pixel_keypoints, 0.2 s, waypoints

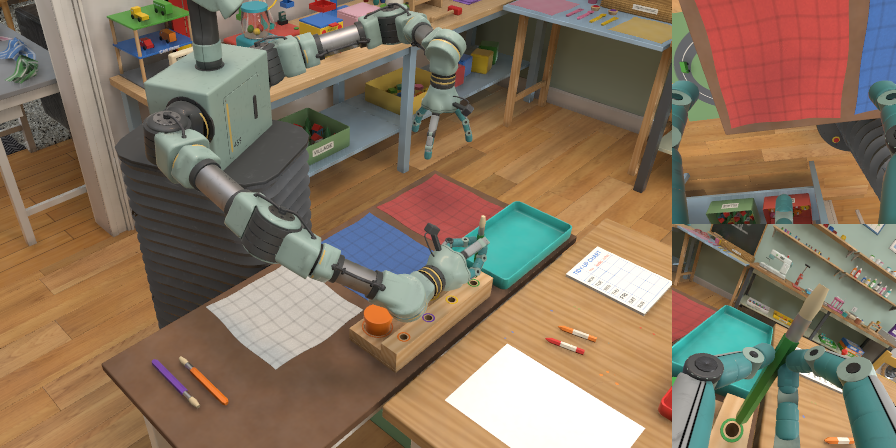R 301 46 1371, 72 -40 57, 69 43 -57, 7, tips 0 -17 146, 8 6 143, -3 6 144. L 259 -216 1670, 1 81 59, -39 54 -74, 142, tips 0 82 147, 71 -41 147, -71 -41 147. Base. Camera 1009, -1 -81 -59

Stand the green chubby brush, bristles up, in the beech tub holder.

R606569501637528499645534502t500518491i486491490m515486487 L604308500590394500608352500 B500500500
